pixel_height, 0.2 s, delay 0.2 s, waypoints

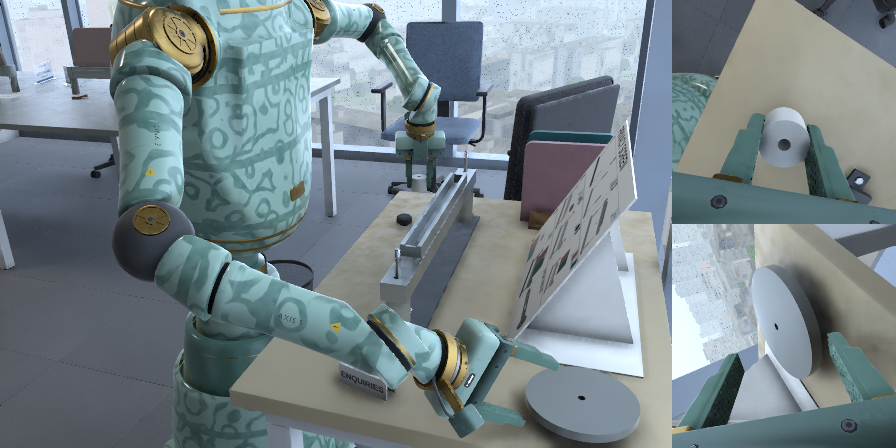R 215 496 646, 85 48 22, -47 88 -13, 73. L 175 496 1441, 0 99 12, 100 1 -8, 34. Base. Camera 559, -2 38 92, 100 4 0

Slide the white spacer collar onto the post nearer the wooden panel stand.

R529389063 L438154140500509501490 B500500500
